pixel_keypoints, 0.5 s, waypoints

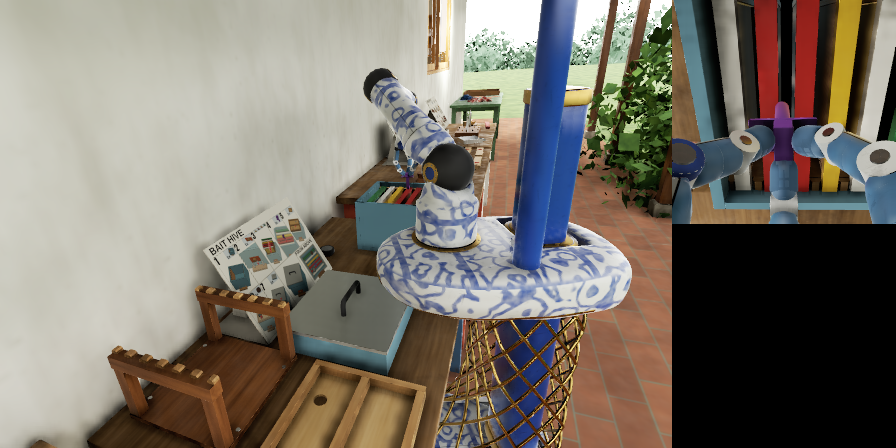R 269 -198 1414, 8 93 36, -59 -25 77, 13, tips 0 -15 146, 12 7 147, -12 7 146. Base. Camera 649, -8 -92 -38

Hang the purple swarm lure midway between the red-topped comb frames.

R571373507572421511569420504t500502499i498499498m502499499 B500500500
